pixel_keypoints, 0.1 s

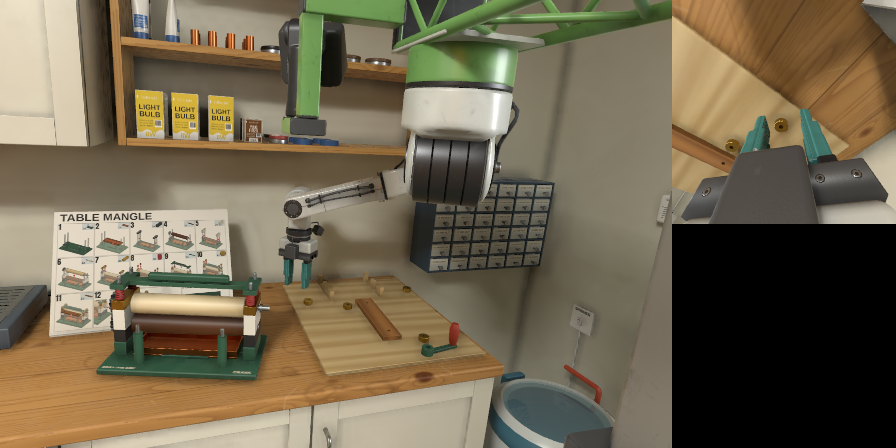R -107 159 1160, -6 97 23, -91 -14 38, 42. Base. Camera 1423, 6 -97 -23

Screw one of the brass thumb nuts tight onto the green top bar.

R471527526479591530459585523 B500500500
